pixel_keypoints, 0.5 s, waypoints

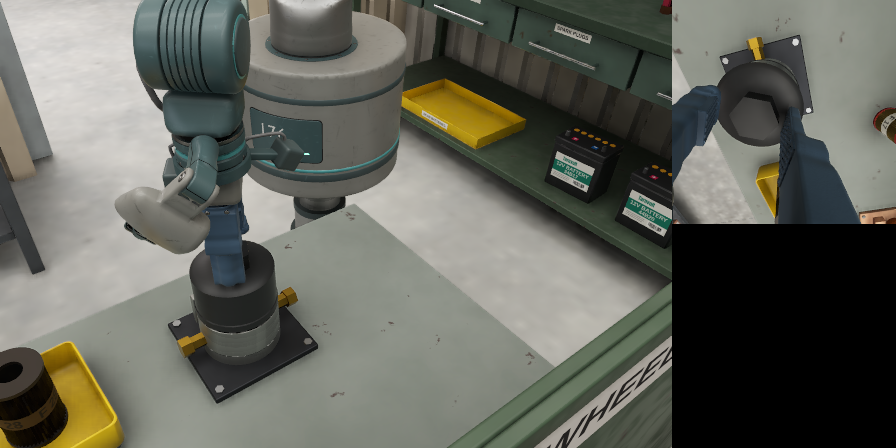R -114 49 615, -1 78 63, 9 63 -77, 60. Base. Camera 567, 1 -78 -62

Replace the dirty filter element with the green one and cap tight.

R406413525385537490450565555 B500500500
